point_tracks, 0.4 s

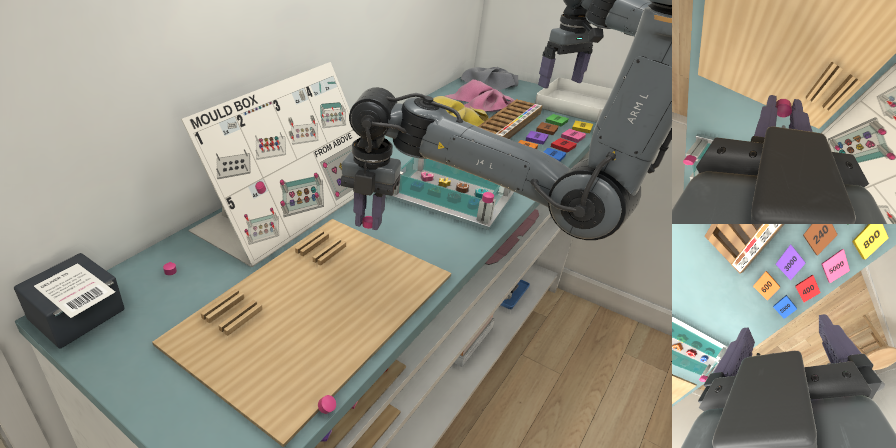R 562 -361 1342, -1 82 57, 93 -21 31, 94. L 61 -9 999, -1 83 56, -94 -20 29, 22. Base. Camera 655, 1 -82 -57
0: (572.3, 29.1, 1.274)
1: (541.6, 81.4, 1.325)
2: (578.0, 75.8, 1.360)
10: (370.6, 160.4, 0.932)
11: (356.9, 215.9, 1.005)
12: (378.5, 220.5, 0.993)
base: (0.000, 0.000, 0.000)

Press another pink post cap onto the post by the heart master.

0: (572.3, 29.1, 1.275)
1: (541.6, 81.4, 1.325)
2: (578.0, 75.8, 1.360)
10: (391.0, 133.2, 1.024)
11: (382.6, 186.6, 1.095)
12: (392.1, 188.3, 1.089)
